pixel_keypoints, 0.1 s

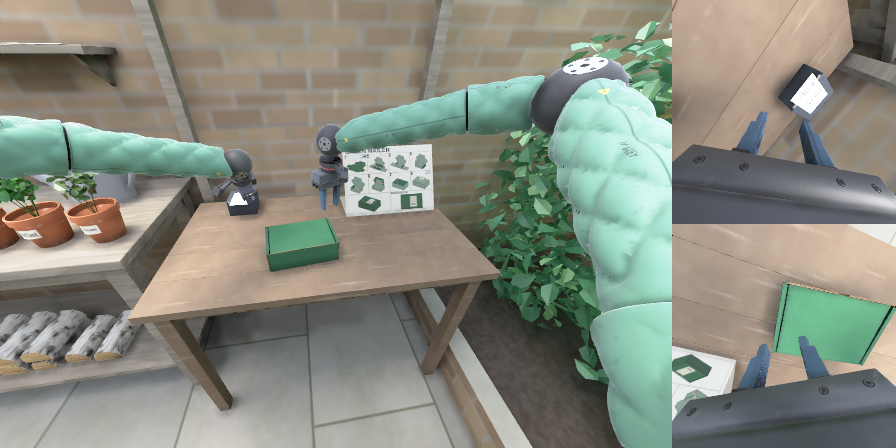R -21 -68 790, -4 82 58, -78 34 -53, 41. L -343 -111 893, -23 32 92, -52 -84 17, 46. Base. Head -9 34. Camera 1384, 0 -82 -57

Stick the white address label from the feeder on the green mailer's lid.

R496411515502458505488463523 L393448516401449520404474526 B500500500 E500500
